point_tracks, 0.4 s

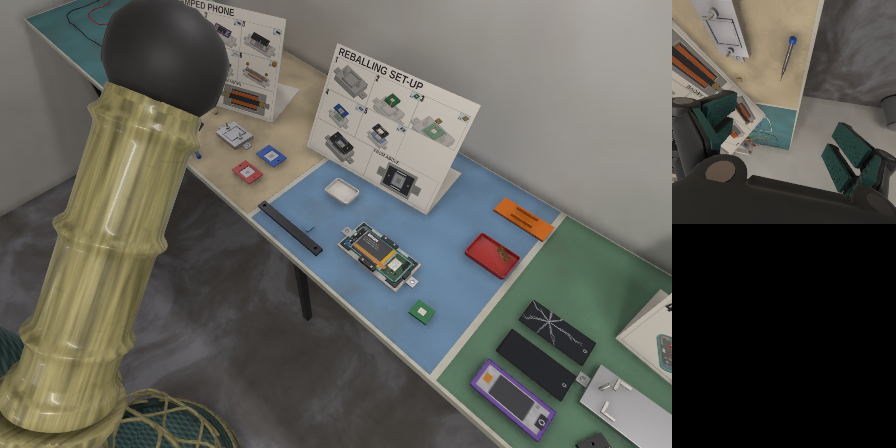R -420 -290 1048, -36 -2 93, -84 45 -31, 112. Base. Camera 856, -1 -58 -81
0: (173.3, 99.8, 0.936)
1: (197.9, 102.9, 1.069)
2: (149.1, 121.1, 1.027)
base: (0.000, 0.000, 0.000)

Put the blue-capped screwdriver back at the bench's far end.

0: (171.9, 96.9, 0.921)
1: (196.9, 100.7, 1.053)
2: (147.2, 119.0, 1.011)
